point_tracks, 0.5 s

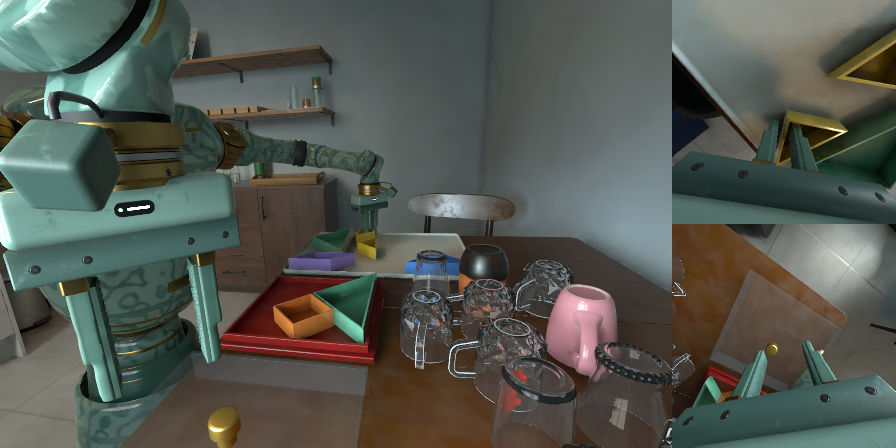R -118 91 221, 5 97 24, -83 17 -53, 50. L 108 24 1019, 4 97 25, -84 17 -51, 18. Base. Camera 310, -5 -97 -25
0: (127.3, 179.7, 0.192)
1: (214.6, 337.2, 0.239)
2: (100.0, 377.3, 0.202)
10: (368.4, 193.0, 0.989)
11: (364.3, 231.7, 1.009)
12: (373.7, 229.6, 1.029)
base: (0.000, 0.000, 0.000)

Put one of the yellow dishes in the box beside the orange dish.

0: (127.1, 179.6, 0.192)
1: (214.5, 337.1, 0.239)
2: (99.9, 377.1, 0.202)
10: (367.8, 192.9, 0.989)
11: (366.4, 231.1, 1.014)
12: (371.4, 229.9, 1.024)
